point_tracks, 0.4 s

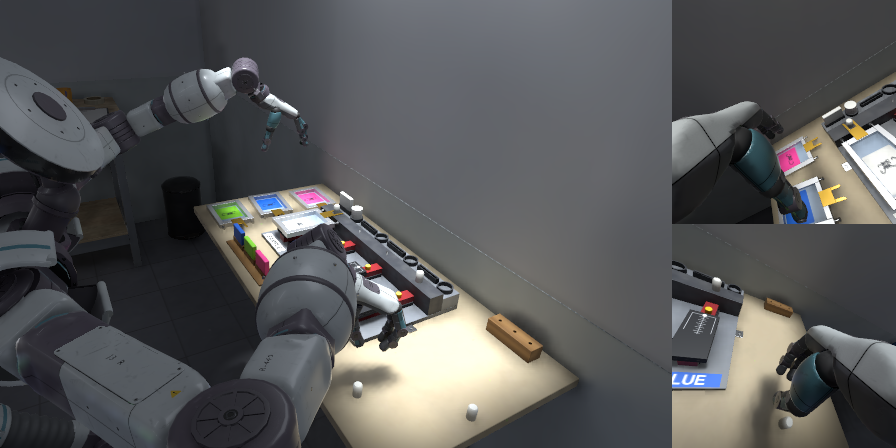R 74 238 973, -3 88 47, 100 1 5, 29, tips 21 33 153, 34 82 155, 9 83 154. L -169 -265 1553, -3 88 47, -86 21 -46, 119, tips 22 14 152, 30 -130 154, 6 -130 154. Base. Camera 1616, 4 -88 -46
0: (374.7, 290.5, 0.917)
1: (358.9, 337.9, 0.972)
2: (382.3, 337.8, 0.975)
3: (0.021, 0.033, 0.153)
4: (0.034, 0.082, 0.155)
5: (0.009, 0.083, 0.154)
10: (283.1, 106.3, 1.497)
11: (264.2, 145.5, 1.521)
12: (302.6, 139.9, 1.585)
13: (0.022, 0.014, 0.152)
14: (0.030, -0.130, 0.154)
15: (0.006, -0.130, 0.154)
base: (0.000, 0.000, 0.000)

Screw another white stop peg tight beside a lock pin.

0: (358.0, 321.9, 0.871)
1: (341.9, 371.6, 0.921)
2: (366.0, 368.1, 0.932)
3: (0.021, 0.034, 0.153)
5: (0.009, 0.082, 0.154)
10: (283.2, 106.2, 1.497)
11: (264.2, 145.4, 1.520)
12: (302.6, 139.8, 1.585)
